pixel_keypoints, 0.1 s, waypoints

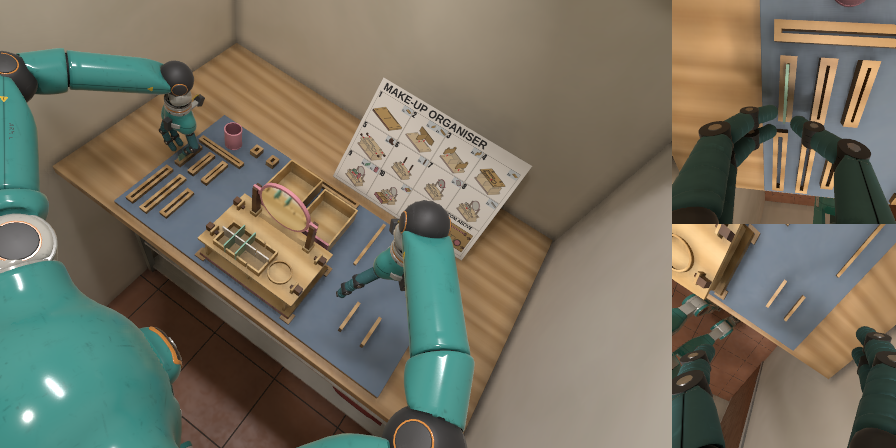R 90 126 867, -17 53 83, 98 -1 21, 126, tips 0 -81 142, 12 80 143, -12 79 144. L -396 -196 1176, -24 48 84, 80 59 -11, 13, tips 0 15 145, 12 -14 146, -12 -15 147. Base. Camera 1020, 17 -52 -84

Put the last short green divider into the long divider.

R564554501508600502582596501t500500500m500501500 L344345515352398513341385513t500501500i500500500m500500500 B500500500
